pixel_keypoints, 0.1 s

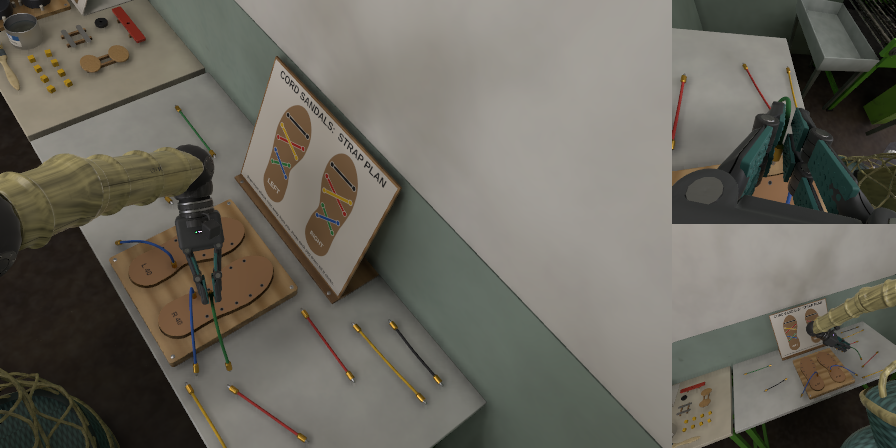R -235 126 1108, 13 98 15, -96 16 -21, 10. Base. Camera 1206, 8 -56 -82

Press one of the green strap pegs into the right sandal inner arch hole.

R369510536382600531371603533 B500500500
